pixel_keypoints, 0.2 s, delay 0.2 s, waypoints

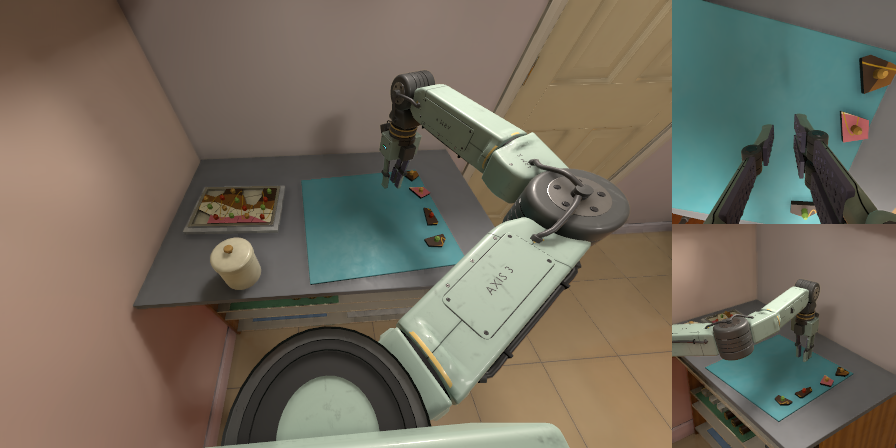R 159 -126 701, -1 64 77, 93 -28 24, 23. Base. Camera 541, 0 -64 -77

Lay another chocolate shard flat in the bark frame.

R596379539579436531589428537 B500500500
